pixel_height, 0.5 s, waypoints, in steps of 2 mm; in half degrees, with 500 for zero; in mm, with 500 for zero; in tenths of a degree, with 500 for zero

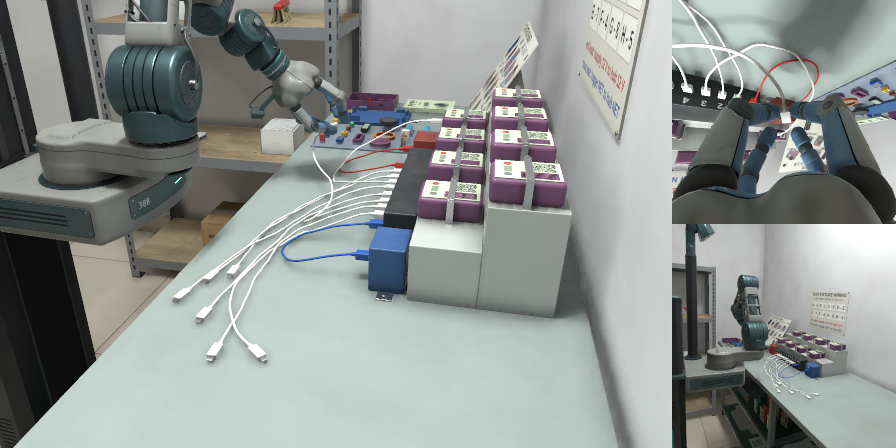R -10 348 1225, 65 73 22, 27 -49 83, 27, tips 0 -19 158, 23 0 158, 0 27 158, -27 0 158. Base. Camera 1276, 0 44 90, 100 1 0

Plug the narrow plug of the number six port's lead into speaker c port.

R339119467499533500491t500501500i499500500m500491500r511500500 B500500500
